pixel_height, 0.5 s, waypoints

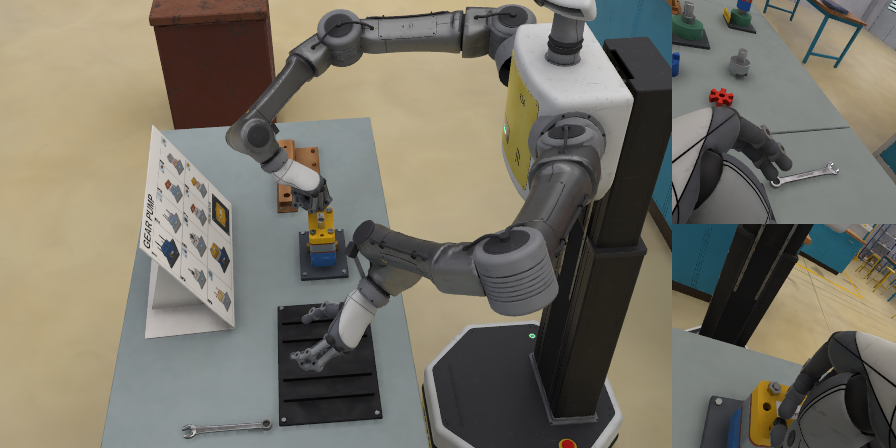R -95 1162 1364, 4 100 5, 94 -2 -34, 0, tips 18 39 122, 19 63 124, 7 47 73, -11 44 64. L -97 1122 949, -78 59 23, 13 -21 97, 68, tips 12 -9 134, 26 -93 135, 7 -93 135, -11 -44 71. Base. Camera 1279, -2 66 75, 100 3 0

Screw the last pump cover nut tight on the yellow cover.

R310209117500500500505t499497500i500503500m500500505r500499505 L302336157500500500499t500500500i500500500m500499500r500500499 B500500500
